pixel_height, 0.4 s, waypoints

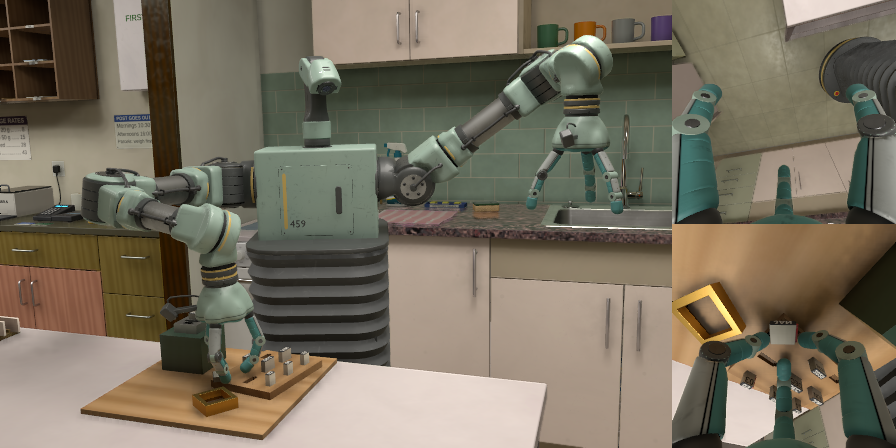R -190 424 1106, 7 100 1, 28 -3 96, 34, tips 0 -27 147, 24 13 146, -17 10 144. L 423 173 1200, 0 100 0, -100 0 6, 142, tips 0 82 147, 71 -41 147, -71 -41 147. Camera 463, -1 16 99, 100 3 0

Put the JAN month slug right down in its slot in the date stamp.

R231362047500500500509t500498500i502501500m493504502 L578200290500500500500
